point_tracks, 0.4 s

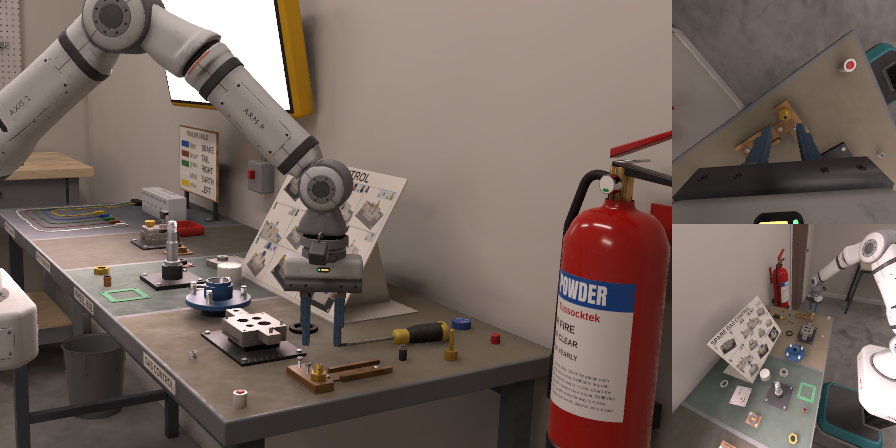R -21 165 1228, -3 98 19, -100 -3 -2, 34. Camera 465, 3 -98 -18
0: (322.9, 255.7, 1.206)
1: (339.1, 336.0, 1.229)
2: (302.1, 335.0, 1.228)

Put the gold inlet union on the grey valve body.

0: (322.1, 258.8, 1.205)
1: (338.4, 339.0, 1.228)
2: (301.4, 338.1, 1.227)
